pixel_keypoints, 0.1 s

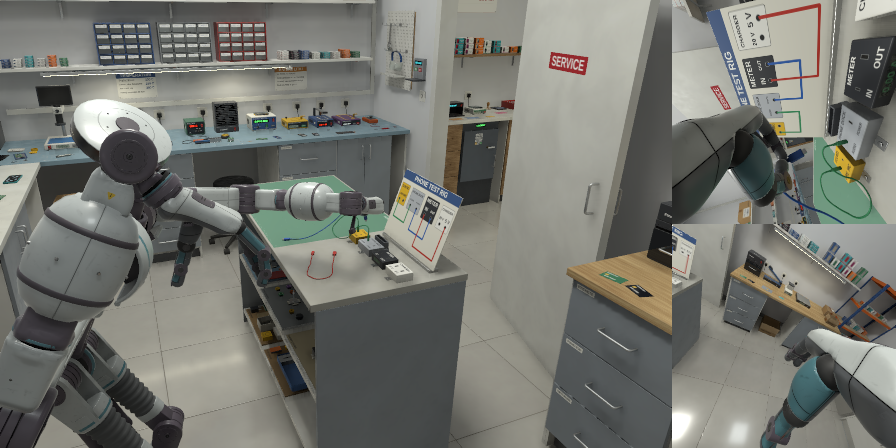R -201 89 902, 0 93 38, 99 -5 11, 119, tips 21 -14 152, 30 130 154, 6 130 155. L 116 -57 2082, -23 5 97, -96 14 -23, 0, tips 24 -46 134, 28 -64 135, 9 -56 78. Base. Camera 1825, 0 -93 -38

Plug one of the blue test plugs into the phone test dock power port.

R378479500343579500424572500 L547482503531478499538476502t502489494i502511493 B500500500
